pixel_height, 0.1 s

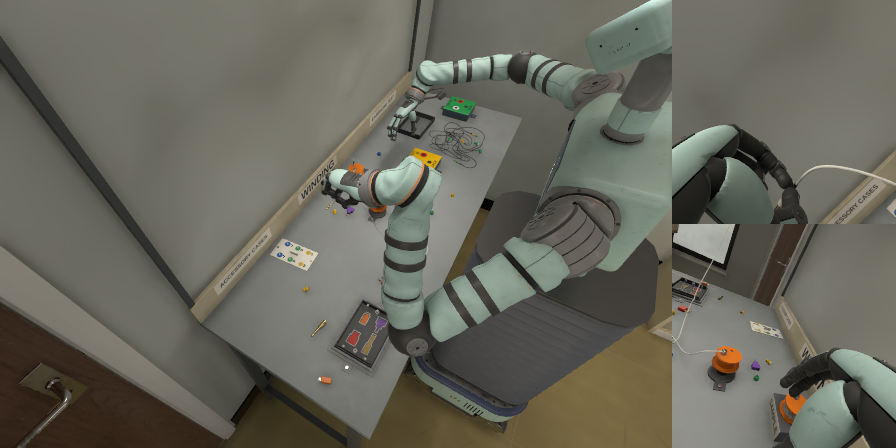R 203 740 993, 3 93 -38, -87 -17 -46, 68, tips 13 -1 104, 17 79 105, 4 80 105. L -22 517 489, -33 92 20, 79 38 -48, 0, tips 15 -30 91, 16 -44 91, 5 -38 53. Base. Camera 906, -3 77 64, 100 3 0

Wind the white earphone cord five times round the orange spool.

R401137163503499501499t500500500i500499500m500500500 L320212401499487508501t501494497i501504497m500500500 B500500500
